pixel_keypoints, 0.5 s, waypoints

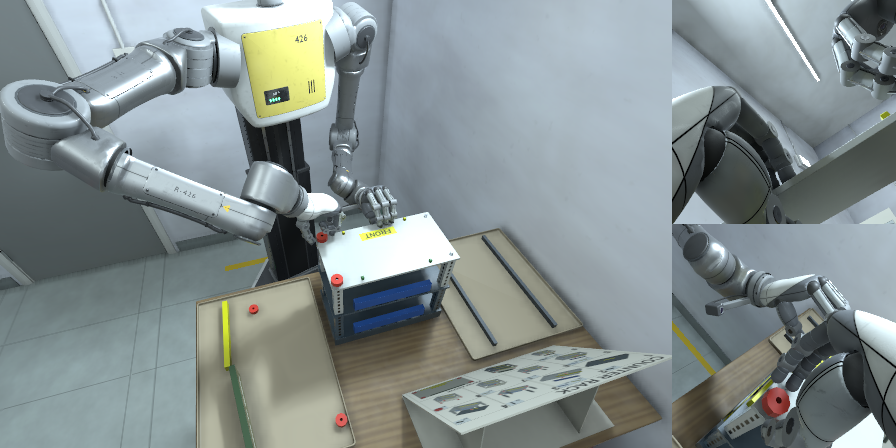R -37 22 815, 2 71 71, 82 -41 39, 36, tips 14 25 134, 26 76 135, 7 78 135, -11 43 70. L 115 1 844, 28 74 -61, 0 64 77, 25, tips 11 -2 133, 22 -42 120, 5 -43 116, -11 -42 114. Base. Camera 871, -2 -71 -71

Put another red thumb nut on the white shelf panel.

R478419439472491446491478444t500500499i500500500m500497500r500500501 L525433528539488526541473534t501497500i500501500m500500500r500501501 B500500500
